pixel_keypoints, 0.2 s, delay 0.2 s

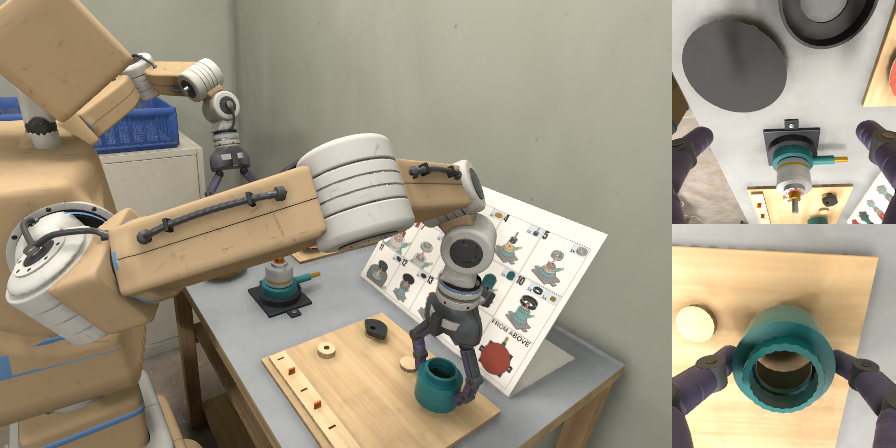R 159 238 648, -6 91 41, 56 37 -74, 61, tips 0 -39 146, 0 38 146. L -229 -33 990, 14 98 13, 83 -19 53, 106, tips 0 61 146, 0 -61 147. Base. Camera 524, 5 -91 -41

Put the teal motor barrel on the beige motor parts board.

R613642508585716499616757517t500516497i500477495 L394402500428470502374485498t500501500i500500500 B500500500
